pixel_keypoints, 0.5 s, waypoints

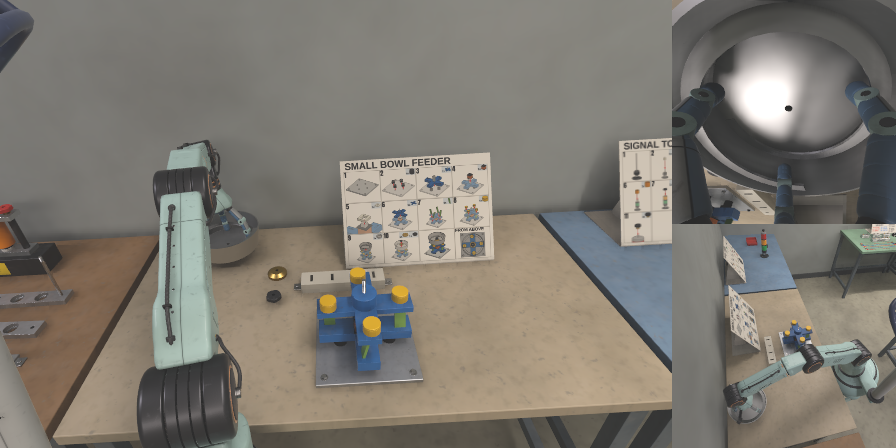R -325 36 1181, 18 88 43, 69 -43 59, 129, tips 0 -72 148, 64 37 148, -62 37 149. Base. Camera 718, -5 -84 -54

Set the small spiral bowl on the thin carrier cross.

R378461498367535495413499501t500480492i539518473m458517473 B487496500
